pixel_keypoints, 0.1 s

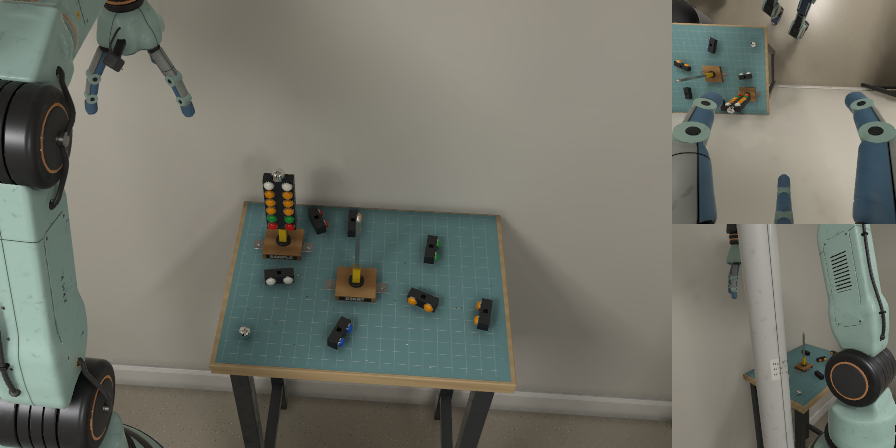R -286 -202 1113, 0 66 75, -84 -40 35, 142, tips 0 -82 147, 71 41 147, -71 41 147. Base. Camera 1149, 0 -66 -75

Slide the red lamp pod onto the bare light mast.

R293195501 B509471522
